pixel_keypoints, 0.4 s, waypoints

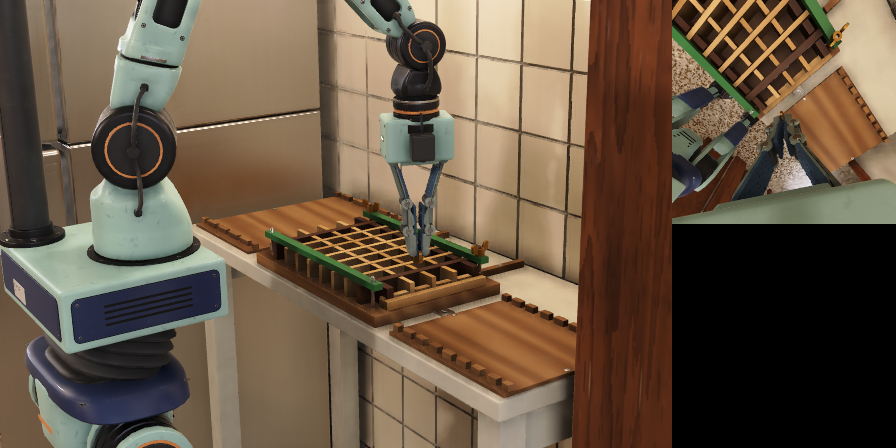R 116 24 1527, 3 96 29, 99 -7 10, 3. Base. Camera 590, -3 -96 -29

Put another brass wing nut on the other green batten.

R537414509532536508544533511
